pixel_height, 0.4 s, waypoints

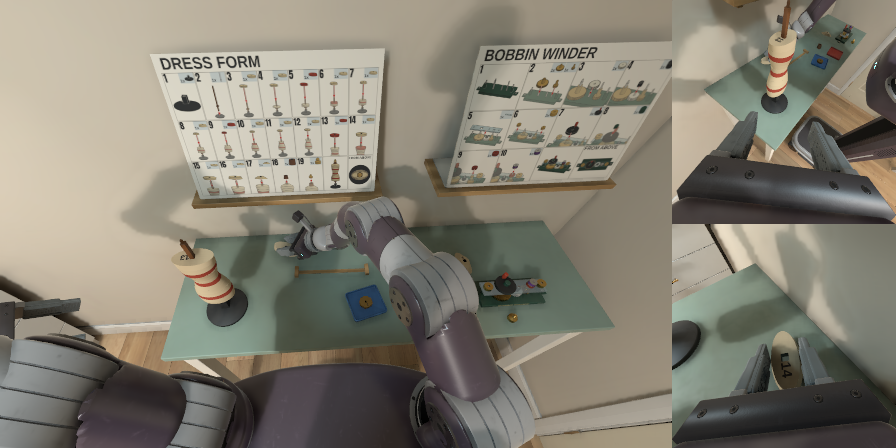R -160 758 528, -74 61 28, 36 1 93, 41. L -481 525 193, 65 61 45, 57 0 -82, 71. Base. Camera 801, 0 78 63, 100 0 0

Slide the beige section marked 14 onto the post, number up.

R281262067500498500498 L072322276500500500500
